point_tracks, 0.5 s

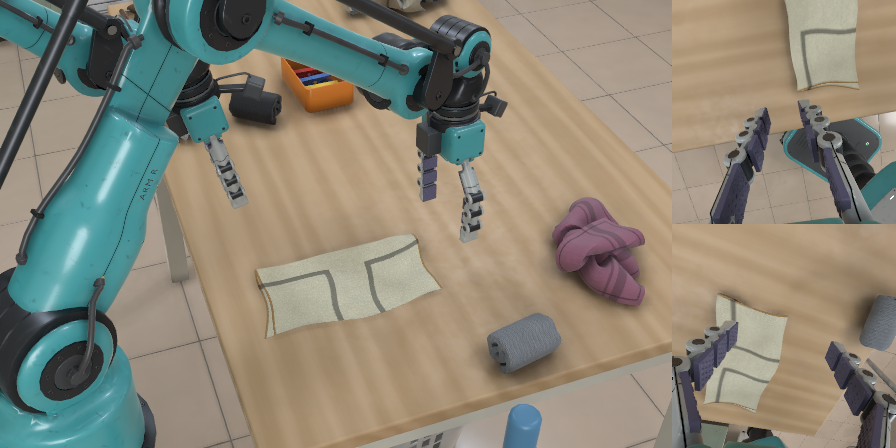R 157 -15 1259, 3 80 60, 43 54 -73, 97. L -147 -54 1269, 24 72 65, 35 55 -75, 34. Camera 937, -1 -76 -65
0: (451.0, 139.6, 1.186)
1: (425.8, 191.2, 1.302)
2: (469.4, 235.2, 1.216)
10: (202.6, 117.3, 1.192)
11: (236.3, 195.2, 1.249)
12: (226.2, 175.2, 1.290)

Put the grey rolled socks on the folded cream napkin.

0: (522.8, 211.2, 1.099)
1: (483.4, 256.6, 1.215)
2: (541.6, 309.1, 1.138)
10: (188.2, 100.4, 1.185)
11: (207.2, 183.4, 1.243)
12: (198.0, 162.1, 1.282)
